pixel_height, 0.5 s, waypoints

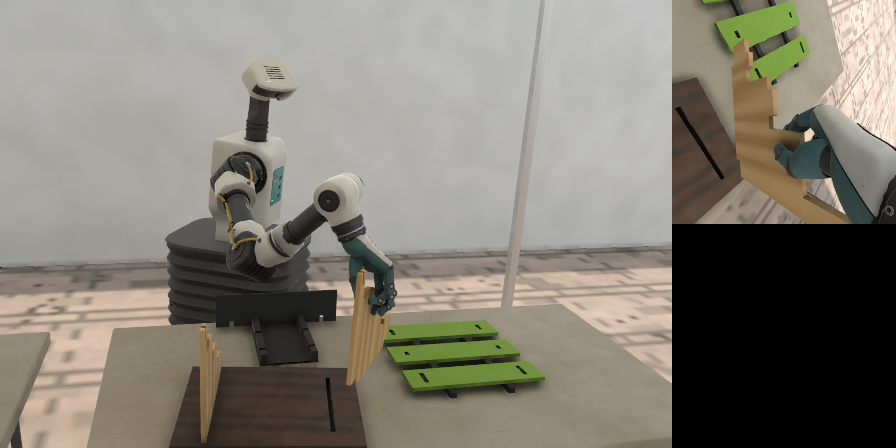R 77 506 1165, -11 88 -46, 88 30 37, 12, tips 22 53 119, 20 75 126, 4 85 126, -12 48 110, -28 86 110. Base. Camera 746, 1 28 96, 100 -5 0

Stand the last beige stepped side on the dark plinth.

R334336202508457496488t494532474i501477494m500500500r502488491l500502499 B500500500
